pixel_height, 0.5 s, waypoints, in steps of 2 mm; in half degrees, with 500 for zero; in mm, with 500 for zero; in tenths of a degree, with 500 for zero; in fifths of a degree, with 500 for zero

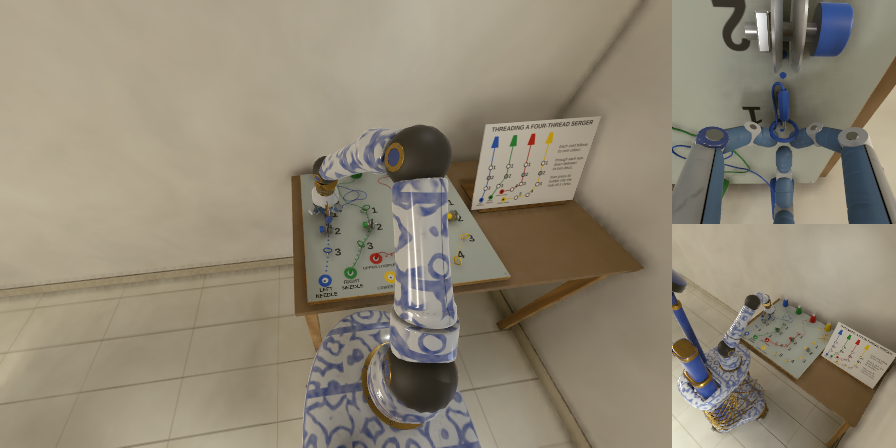R -41 658 600, -6 95 32, -93 -17 34, 12, tips 0 -16 132, 12 8 132, -11 6 132. Base. Head -6 51. Camera 1456, 0 78 62, 100 0 0

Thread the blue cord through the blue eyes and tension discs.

R324207399500500500494t500503500i498498498m502499499 B500500500 E501500
